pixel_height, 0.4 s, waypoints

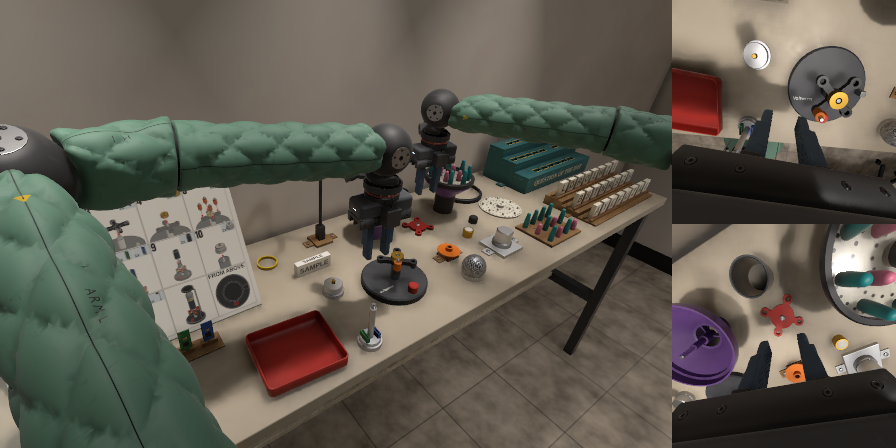R 251 464 919, 0 100 0, 93 0 37, 33. L 95 455 627, 0 100 -1, 89 0 45, 29. Camera 587, 2 54 84, 100 -4 0

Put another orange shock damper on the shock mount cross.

R425187124 L299269133501446501500
